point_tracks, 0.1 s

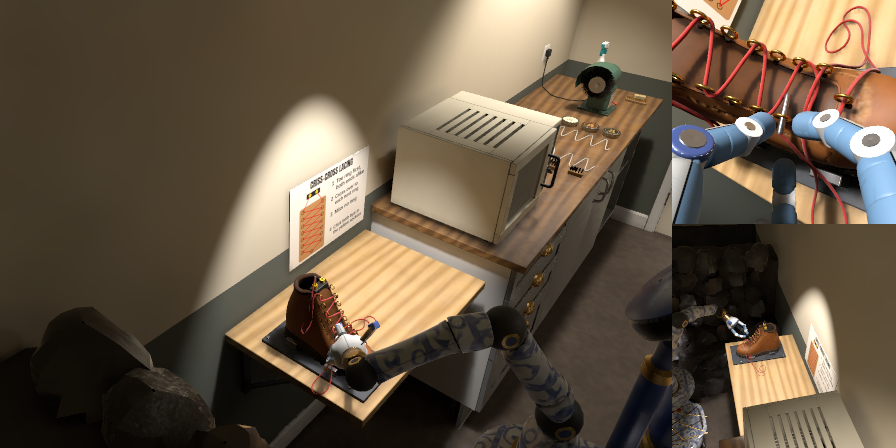R 16 301 1554, -16 -12 98, 31 94 16, 25, tips 0 -15 147, 13 8 147, -26 15 147. Base. Camera 2038, 5 -84 -54
0: (349.7, 353.4, 1.436)
1: (338.6, 330.4, 1.550)
2: (343.9, 345.8, 1.558)
3: (0.000, -0.015, 0.147)
4: (0.013, 0.008, 0.147)
5: (-0.026, 0.015, 0.147)
base: (0.000, 0.000, 0.000)

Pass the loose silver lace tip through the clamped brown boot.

0: (357.2, 339.9, 1.450)
1: (339.4, 327.3, 1.564)
2: (344.7, 343.4, 1.565)
4: (0.013, 0.007, 0.147)
5: (-0.027, 0.015, 0.147)
